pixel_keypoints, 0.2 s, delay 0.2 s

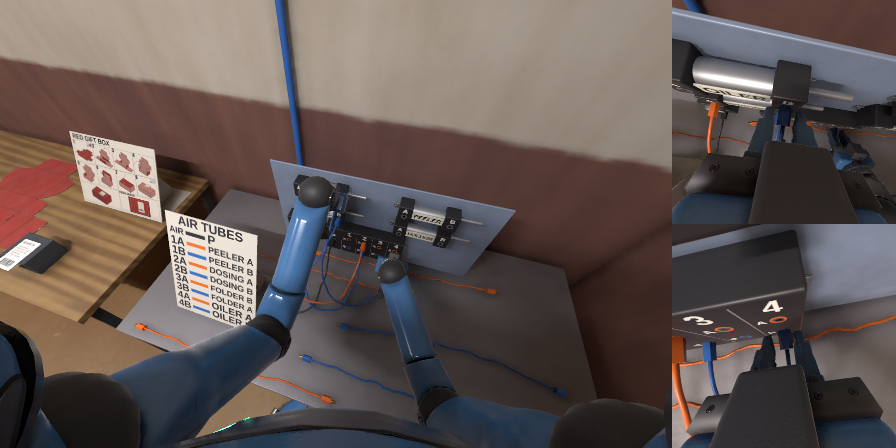R 196 137 928, 20 0 98, 95 23 -19, 27. L 1 -59 783, 19 3 98, 95 24 -20, 27. Base. Camera 1638, 0 -63 -78

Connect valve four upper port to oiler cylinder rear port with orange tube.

R554574447 L485471447503480455488475456
